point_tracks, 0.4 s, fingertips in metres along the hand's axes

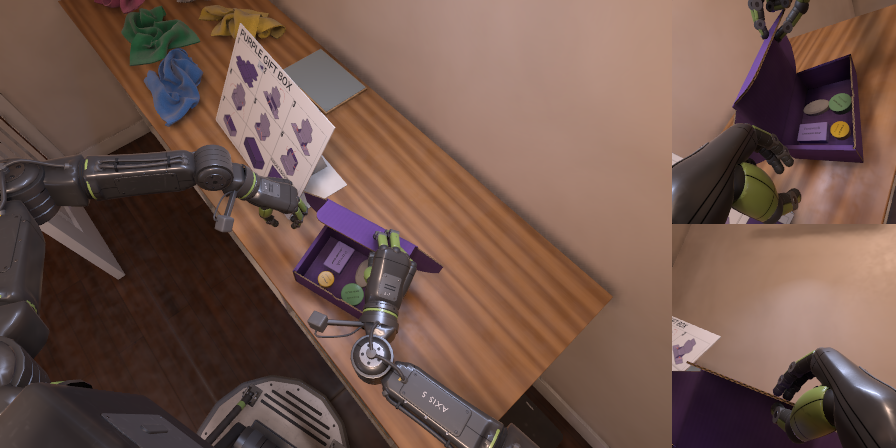R 80 40 740, -1 -42 91, 37 -85 -38, 8, tips 17 38 122, 22 60 125, 6 62 126, -10 43 56, -22 41 51. L -115 -5 858, -1 45 89, -100 6 -4, 26, tips 15 -27 124, 24 -68 125, 6 -67 125, -10 -40 66, -21 -39 60. Base. Camera 1666, 0 -45 -89
0: (384.8, 277.5, 0.631)
1: (373.7, 249.7, 0.746)
2: (379.7, 237.5, 0.735)
3 thumb: (0.017, 0.038, 0.122)
4 index: (0.022, 0.060, 0.125)
5 middle: (0.006, 0.062, 0.126)
6 ring: (-0.010, 0.043, 0.056)
7 little: (-0.022, 0.041, 0.051)
10: (276.4, 192.8, 0.751)
11: (273.2, 221.4, 0.857)
12: (293.7, 220.2, 0.859)
13 thumb: (0.015, -0.027, 0.124)
14 index: (0.024, -0.068, 0.125)
15 middle: (0.006, -0.067, 0.125)
16 ring: (-0.010, -0.040, 0.066)
17 little: (-0.021, -0.039, 0.060)
base: (0.000, 0.000, 0.000)

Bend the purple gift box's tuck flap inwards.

0: (382.2, 285.0, 0.655)
1: (369.4, 262.2, 0.775)
2: (379.7, 241.5, 0.756)
3 thumb: (0.015, 0.024, 0.124)
4 index: (0.023, 0.072, 0.125)
5 middle: (0.006, 0.072, 0.124)
6 ring: (-0.010, 0.040, 0.067)
7 little: (-0.021, 0.041, 0.056)
10: (276.4, 192.7, 0.751)
11: (273.1, 221.4, 0.857)
12: (293.6, 220.2, 0.858)
13 thumb: (0.015, -0.026, 0.124)
14 index: (0.024, -0.067, 0.125)
15 middle: (0.006, -0.066, 0.124)
